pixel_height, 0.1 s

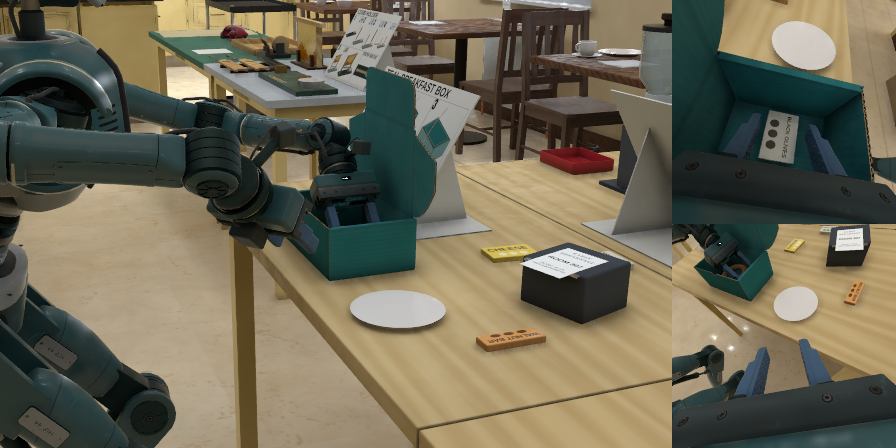R -54 366 1075, 38 64 67, 87 1 -50, 40. L 39 494 1456, 24 70 -67, -94 0 -34, 58. Base. Camera 543, 0 31 95, 100 0 0

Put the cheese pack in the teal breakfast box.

R292238177 L357208101 B500500500
